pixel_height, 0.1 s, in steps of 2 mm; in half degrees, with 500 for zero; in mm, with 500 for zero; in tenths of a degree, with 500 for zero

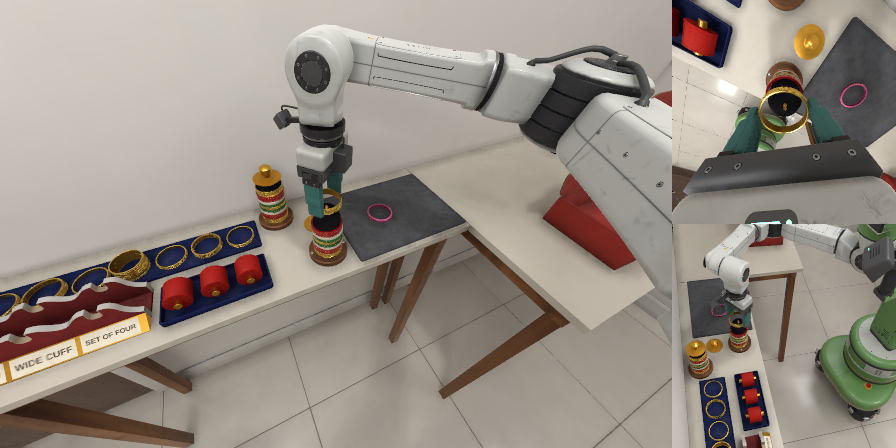R -20 311 372, 0 100 0, 44 0 90, 65. Base. Camera 1376, 0 72 70, 100 0 0

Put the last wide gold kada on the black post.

R325207520501499500497 B500500500
